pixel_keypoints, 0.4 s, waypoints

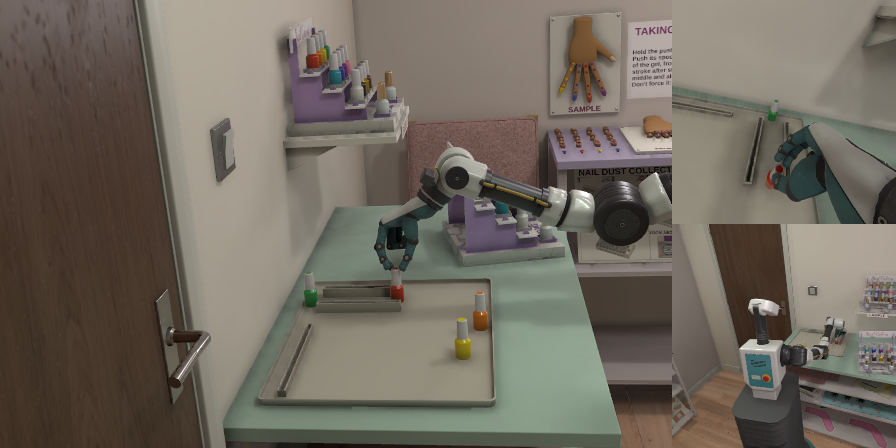R 118 78 1679, -7 100 1, -89 -7 45, 14, tips 15 32 125, 24 61 126, 6 61 126, -10 40 66, -21 40 59. Base. Camera 691, -8 -95 -31

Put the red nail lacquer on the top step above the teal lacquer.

R564481503563572505554570502t500506498i499495499m500496499r500500499l500500500 B500500500
